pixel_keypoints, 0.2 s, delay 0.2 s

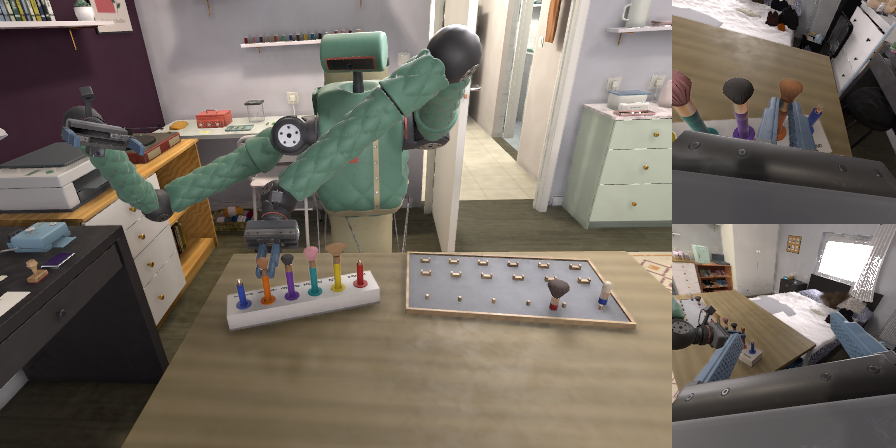R -470 -163 820, 67 37 -65, -70 0 -72, 110. L -144 96 808, -4 76 -65, -100 2 9, 14. Base. Camera 555, -5 -89 -46

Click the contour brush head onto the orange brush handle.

R259363500307387500238374500 L437502501418569501440569500 B500500500
